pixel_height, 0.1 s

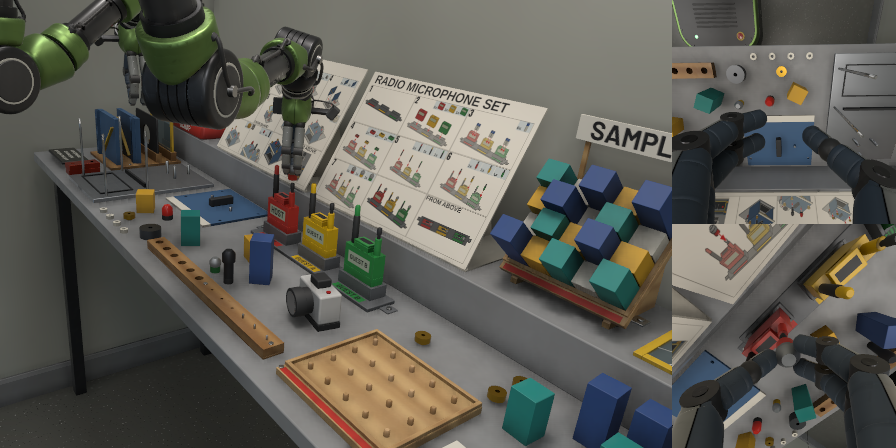R -61 326 1159, 0 100 -5, -3 -5 -100, 12, tips 0 -14 145, 12 16 146, -12 15 146. L -404 229 1259, 0 100 -1, -52 1 86, 31, tips 0 25 145, 12 -23 147, -12 -24 146. Base. Camera 501, 3 36 93, 100 -8 0

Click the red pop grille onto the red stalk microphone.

R292165172496500500488t500509496i500491497m500492497 L134094272500500500499t500500500i500500500m500501500
